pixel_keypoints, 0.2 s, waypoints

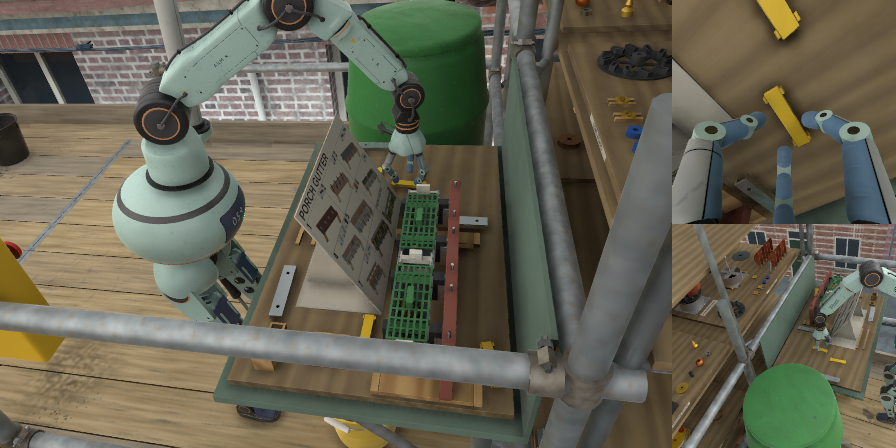R 194 -130 1377, 11 73 67, 97 -24 11, 47, tips 0 -32 147, 27 16 147, -27 16 147. Base. Camera 879, -11 -75 -65

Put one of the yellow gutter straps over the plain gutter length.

R571377506560436506581428505t500499500i500500500m500500500 B500500500
